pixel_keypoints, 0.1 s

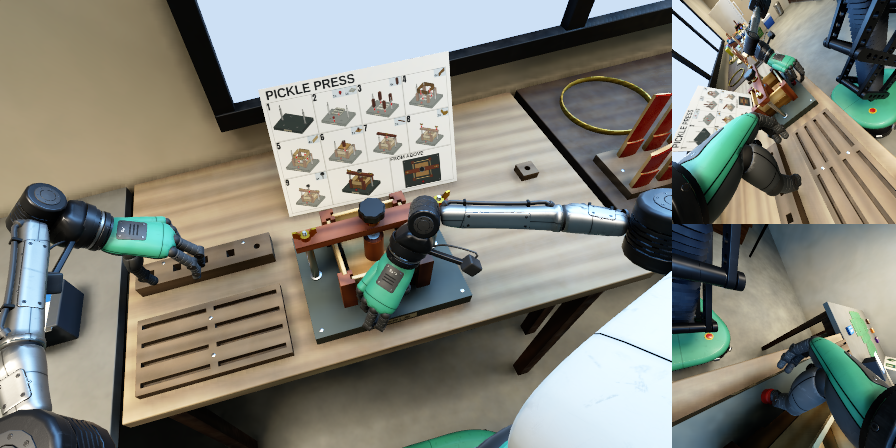R 93 165 790, 1 49 87, -58 71 -39, 34, tips 15 22 124, 23 71 125, 6 71 125, -10 40 67, -21 39 60. L -276 85 710, 9 58 81, -97 22 -5, 58, tips 15 -10 124, 24 -83 126, 6 -84 125, -10 -40 66, -22 -39 59. Base. Camera 796, -10 -58 -81

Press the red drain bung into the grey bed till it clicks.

R556598522555618516541648518t501501501i500500500m500500500r500500500l500500499 L305513506315579505361563505t500500500i500500500m500500500r500500500l500500500 B500500500
